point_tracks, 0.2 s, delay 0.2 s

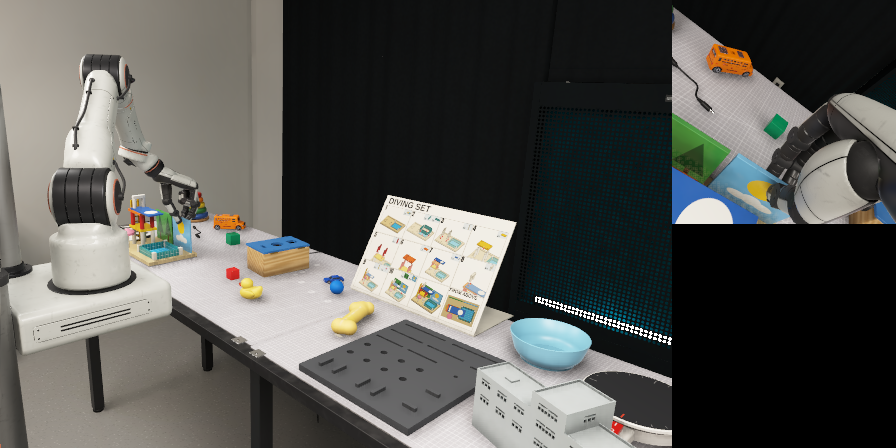R -524 -22 1860, 5 95 30, 73 -23 64, 1, tips 21 54 176, 34 77 178, 8 77 178, -15 61 79, -31 59 72. Base. Camera 587, 3 -97 -25
0: (176.4, 182.1, 1.825)
1: (178.2, 217.2, 1.853)
2: (183.8, 215.9, 1.867)
3: (0.021, 0.054, 0.176)
4: (0.034, 0.077, 0.178)
5: (0.008, 0.077, 0.178)
6: (-0.015, 0.061, 0.079)
7: (-0.031, 0.059, 0.072)
base: (0.000, 0.000, 0.000)

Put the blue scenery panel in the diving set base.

0: (176.5, 183.6, 1.827)
1: (178.4, 218.6, 1.856)
2: (183.8, 217.3, 1.869)
3: (0.021, 0.055, 0.175)
4: (0.034, 0.076, 0.177)
5: (0.008, 0.076, 0.178)
6: (-0.014, 0.061, 0.079)
7: (-0.030, 0.058, 0.073)
